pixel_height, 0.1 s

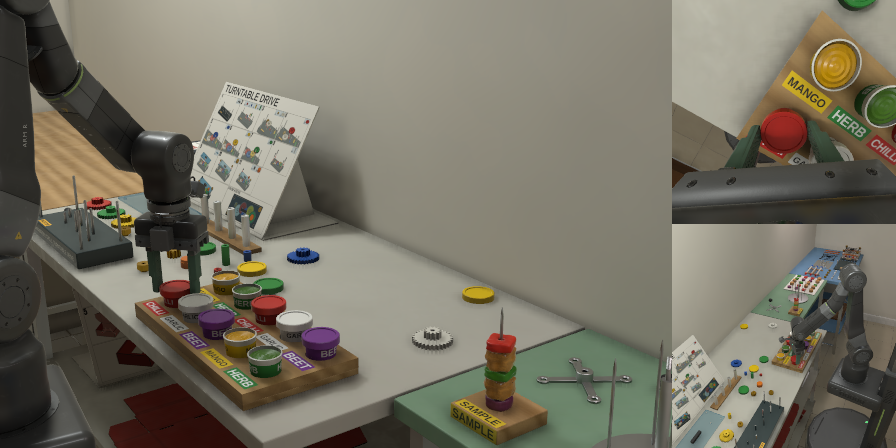R -279 570 1436, 1 100 1, 96 0 -28, 57. Base. Camera 629, -1 31 95, 100 2 0

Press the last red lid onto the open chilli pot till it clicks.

R175292047499500501488 B500500500
